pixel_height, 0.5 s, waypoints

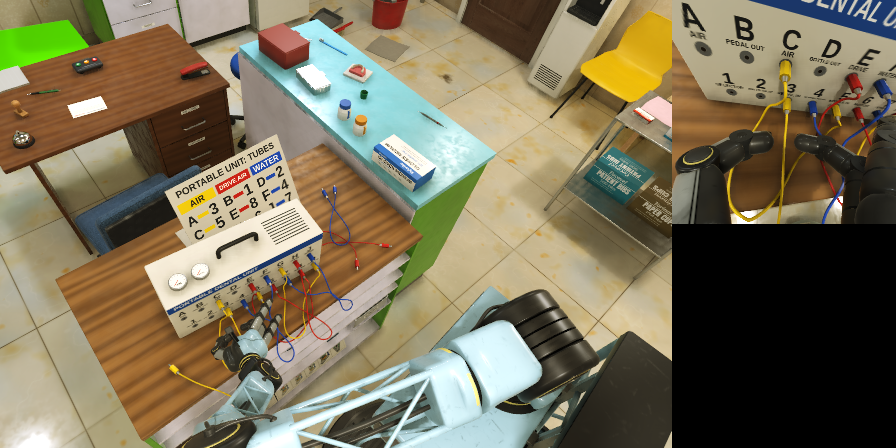R -176 1231 498, -35 60 72, 83 -16 53, 24, tips 0 -25 158, 30 121 160, 0 23 160, -30 123 159. Base. Camera 1303, 8 80 59, 100 -9 0

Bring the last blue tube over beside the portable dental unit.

R214336143500494500499t500500500i500504496m500500500r500503498 B500500500
